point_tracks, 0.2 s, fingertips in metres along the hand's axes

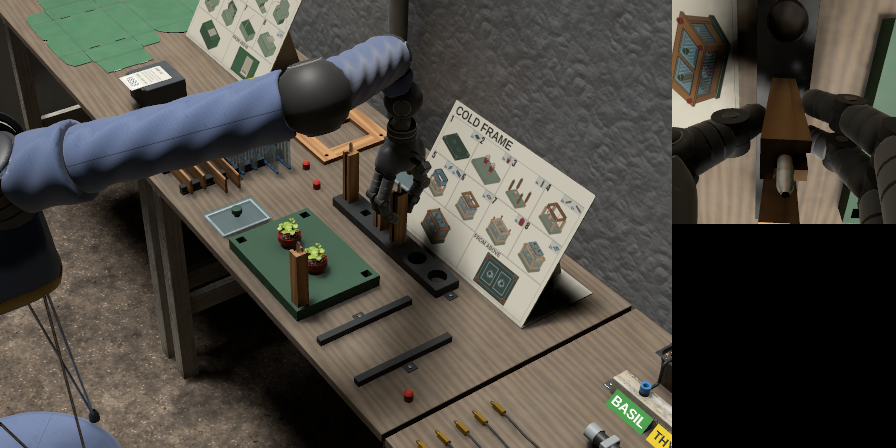R 131 -34 2250, 0 80 61, -83 33 -44, 22, tips 0 -23 177, 15 22 178, -15 22 178. Base. Camera 2237, -1 -79 -61
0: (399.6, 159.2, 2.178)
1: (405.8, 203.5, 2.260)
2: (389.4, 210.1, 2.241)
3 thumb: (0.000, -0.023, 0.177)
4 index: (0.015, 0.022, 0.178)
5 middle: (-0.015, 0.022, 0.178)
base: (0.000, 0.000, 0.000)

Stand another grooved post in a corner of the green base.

0: (399.5, 159.3, 2.178)
1: (402.4, 205.0, 2.256)
2: (392.7, 208.9, 2.245)
3 thumb: (0.000, -0.004, 0.169)
4 index: (0.015, 0.009, 0.173)
5 middle: (-0.015, 0.007, 0.173)
